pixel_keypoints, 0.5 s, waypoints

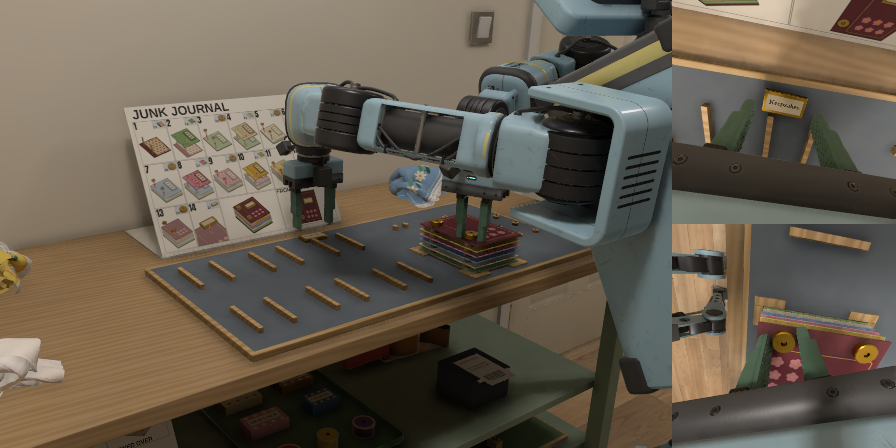R 244 15 1321, -2 95 32, -85 -19 48, 29. L -46 -10 1464, -2 95 30, 84 -15 52, 62. Base. Camera 514, 3 -95 -32

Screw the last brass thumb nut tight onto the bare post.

R639415500648514505618509495 L477404500 B500500500
